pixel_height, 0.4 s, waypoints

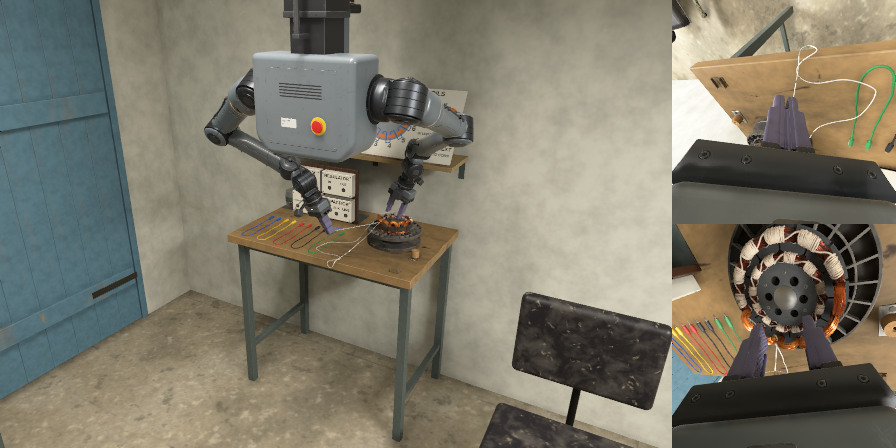R 233 729 1931, -26 94 21, 74 34 -58, 44. L -23 739 1769, 44 90 1, -54 26 80, 3. Base. Camera 869, 0 37 93, 100 0 0

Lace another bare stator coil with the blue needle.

R393211140500500500500 L306237128477500497497 B500500500
